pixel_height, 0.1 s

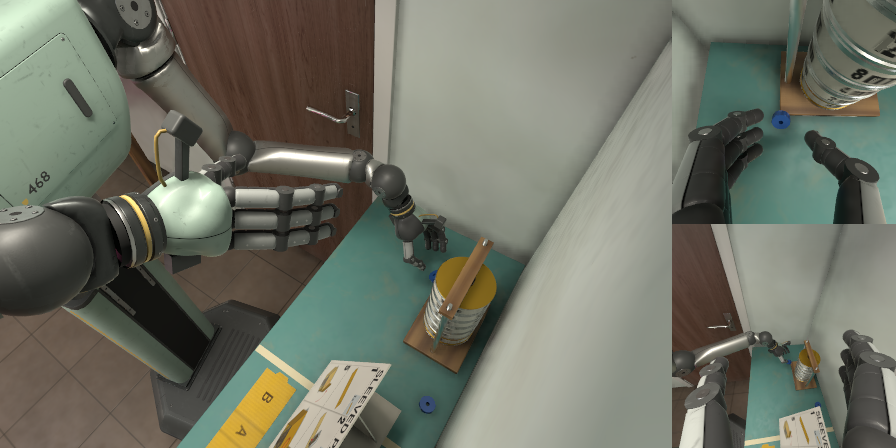R -88 341 298, 62 45 65, 76 -12 -64, 126, tips 0 -75 145, 23 74 147, 0 74 147, -23 74 147. L 172 882 526, 43 85 -31, -60 2 -80, 47, tips 0 33 145, 23 -32 147, 0 -32 147, -23 -32 147. Base. Camera 988, -5 81 58, 100 6 0

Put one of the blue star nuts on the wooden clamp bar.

R275185647500500500500 L423259074495491495501t500500500i500500500m500500500r500500500 B500500500
